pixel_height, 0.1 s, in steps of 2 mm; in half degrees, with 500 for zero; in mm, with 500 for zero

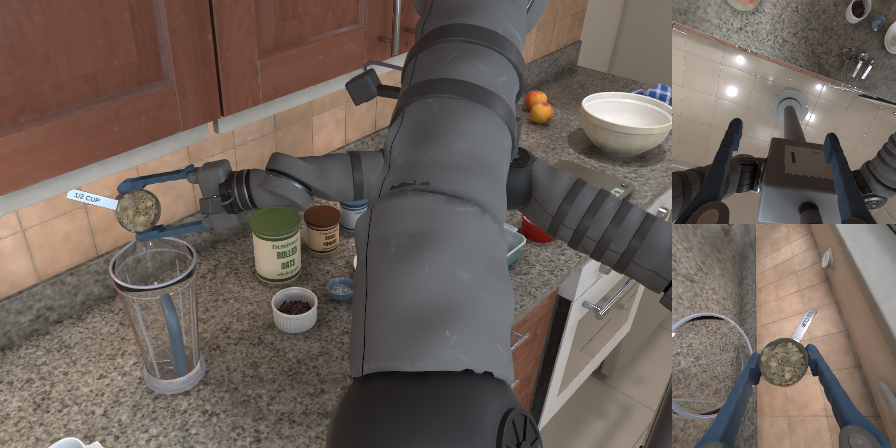R -312 532 847, -97 24 7, -22 -96 19, 67. L 106 359 485, 0 100 0, 59 0 81, 124. Camera 1767, 0 55 83, 100 0 0

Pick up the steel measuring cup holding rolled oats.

R138210617521493499486 L446257704
